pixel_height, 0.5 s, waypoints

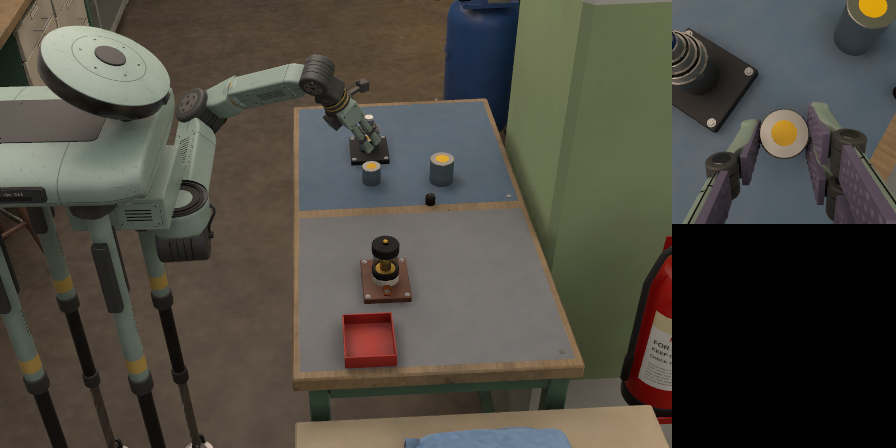R 37 1062 1727, 43 85 30, 57 1 -82, 32. Base. Camera 1196, -2 61 79, 100 3 0

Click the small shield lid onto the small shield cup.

R366106153501481499490 B500500500
